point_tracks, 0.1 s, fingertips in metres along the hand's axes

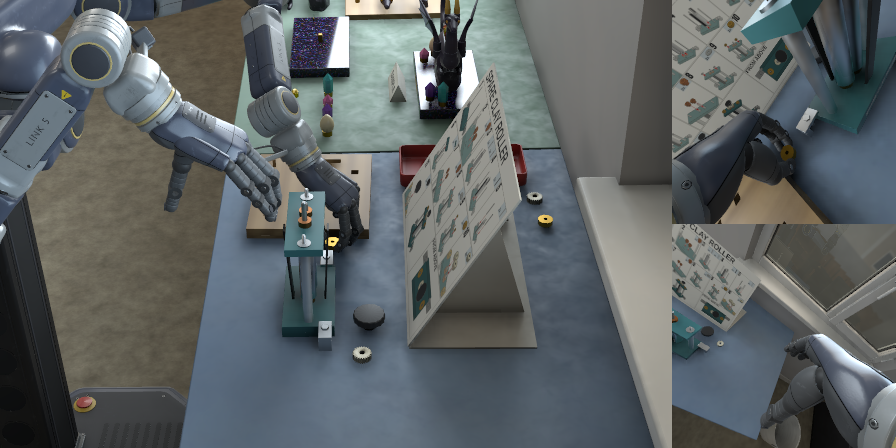R -135 -26 1313, 3 83 56, 100 -1 -3, 96, tips 15 -12 123, 21 106 124, 4 106 125, -13 107 122, -28 104 102. L -6 26 1887, 2 83 56, -86 -27 43, 19, tips 15 -30 124, 24 -64 125, 6 -64 125, -10 -41 64, -21 -40 58. Base. Camera 1100, -3 -83 -56
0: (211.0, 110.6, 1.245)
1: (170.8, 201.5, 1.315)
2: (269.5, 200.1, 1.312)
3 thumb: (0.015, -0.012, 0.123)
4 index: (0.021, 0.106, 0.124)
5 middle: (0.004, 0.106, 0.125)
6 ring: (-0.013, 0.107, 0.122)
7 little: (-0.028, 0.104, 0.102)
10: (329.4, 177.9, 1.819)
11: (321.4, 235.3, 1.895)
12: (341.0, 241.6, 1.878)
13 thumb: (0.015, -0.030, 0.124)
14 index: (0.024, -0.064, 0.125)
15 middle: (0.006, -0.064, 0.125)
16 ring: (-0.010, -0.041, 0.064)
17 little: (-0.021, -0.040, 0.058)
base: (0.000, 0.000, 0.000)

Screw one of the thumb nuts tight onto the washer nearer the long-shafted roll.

0: (211.0, 110.5, 1.245)
1: (170.8, 201.4, 1.315)
2: (269.4, 200.0, 1.312)
10: (329.3, 175.7, 1.817)
11: (325.1, 234.5, 1.889)
12: (337.1, 238.3, 1.879)
13 thumb: (0.016, -0.043, 0.121)
14 index: (0.023, -0.057, 0.123)
15 middle: (0.006, -0.058, 0.123)
16 ring: (-0.010, -0.041, 0.061)
17 little: (-0.021, -0.040, 0.056)
